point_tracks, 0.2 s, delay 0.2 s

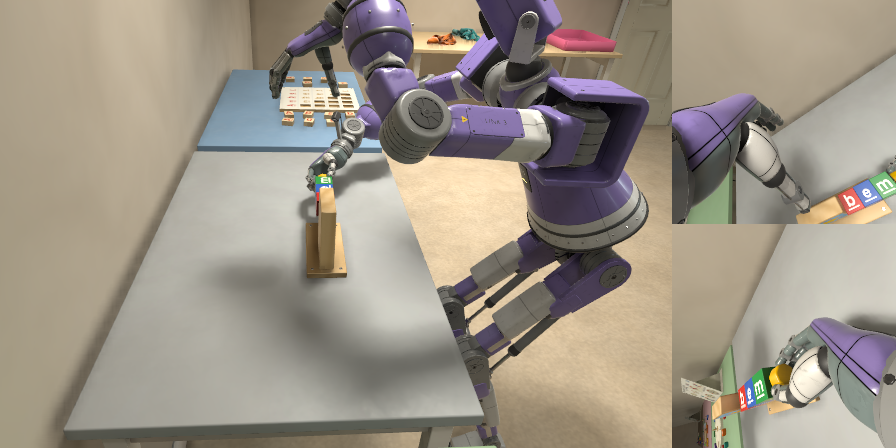R -33 -115 1197, 7 52 -85, -81 53 26, 23, tips 15 29 123, 24 67 125, 5 67 124, -10 41 59. L -60 -268 932, -4 85 53, 100 0 8, 96, tips 15 12 123, 21 -106 124, 4 -106 125, -13 -107 122. Base. Camera 655, 4 -84 -53
0: (320.1, 159.6, 1.299)
1: (328.9, 174.0, 1.191)
2: (315.5, 183.1, 1.202)
3: (0.015, 0.029, 0.123)
4: (0.024, 0.067, 0.125)
5: (0.005, 0.067, 0.124)
6: (-0.010, 0.041, 0.059)
10: (305.6, 25.7, 0.868)
11: (334.0, 90.3, 0.936)
12: (276.2, 89.1, 0.927)
13: (0.015, 0.012, 0.123)
14: (0.021, -0.106, 0.124)
15: (0.004, -0.106, 0.125)
16: (-0.013, -0.107, 0.122)
base: (0.000, 0.000, 0.000)

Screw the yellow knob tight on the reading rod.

0: (320.1, 159.3, 1.299)
1: (322.4, 173.7, 1.190)
2: (321.1, 183.4, 1.205)
3: (0.017, 0.044, 0.119)
4: (0.022, 0.056, 0.122)
5: (0.006, 0.058, 0.121)
6: (-0.010, 0.042, 0.056)
10: (305.6, 25.8, 0.867)
11: (334.0, 90.4, 0.936)
12: (276.2, 89.2, 0.927)
